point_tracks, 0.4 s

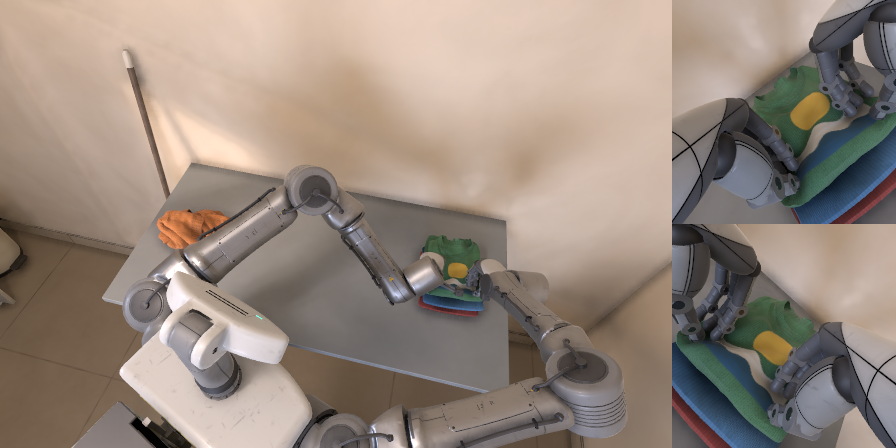R 396 181 1179, -10 59 80, -10 -81 58, 12, tips 16 34 134, 25 62 135, 6 64 135, -11 58 131. L 279 168 1187, 8 61 79, -34 76 -56, 4, tips 17 -40 134, 25 -59 135, 6 -60 135, -11 -54 131. Base. Camera 1104, 1 -62 -79
0: (489.8, 265.0, 1.083)
1: (474.6, 291.2, 1.170)
2: (471.2, 281.1, 1.189)
3: (0.016, 0.034, 0.134)
4: (0.025, 0.062, 0.135)
5: (0.006, 0.064, 0.135)
6: (-0.011, 0.058, 0.131)
10: (436.0, 258.5, 1.093)
11: (430.5, 284.6, 1.181)
12: (432.2, 277.7, 1.194)
13: (0.017, -0.040, 0.134)
14: (0.025, -0.059, 0.135)
15: (0.006, -0.060, 0.135)
16: (-0.011, -0.054, 0.131)
base: (0.000, 0.000, 0.000)

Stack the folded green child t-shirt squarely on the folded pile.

0: (490.0, 266.3, 1.082)
1: (474.7, 292.6, 1.168)
2: (471.3, 282.3, 1.187)
5: (0.006, 0.065, 0.135)
10: (436.2, 260.1, 1.092)
11: (430.7, 286.2, 1.180)
12: (432.4, 279.2, 1.193)
13: (0.016, -0.039, 0.134)
